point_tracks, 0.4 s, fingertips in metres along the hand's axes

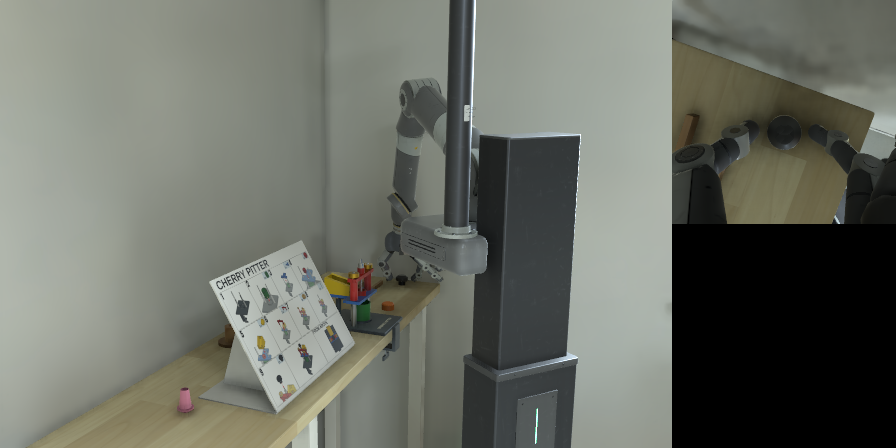R 221 172 2319, 4 87 50, 99 2 -12, 59, tips 0 -42 176, 30 124 157, 0 40 178, -30 125 157. Base. Camera 654, 0 -98 -19
0: (401.0, 243.8, 2.260)
1: (389.0, 273.9, 2.324)
2: (412.6, 274.6, 2.315)
3 thumb: (0.000, -0.042, 0.176)
4 index: (0.030, 0.124, 0.157)
5 middle: (0.000, 0.040, 0.178)
6 ring: (-0.030, 0.125, 0.157)
base: (0.000, 0.000, 0.000)

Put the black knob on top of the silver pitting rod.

0: (401.1, 243.8, 2.259)
1: (392.6, 273.9, 2.322)
2: (409.2, 274.4, 2.316)
3 thumb: (0.000, -0.030, 0.176)
5 middle: (0.000, 0.028, 0.178)
6 ring: (-0.030, 0.126, 0.156)
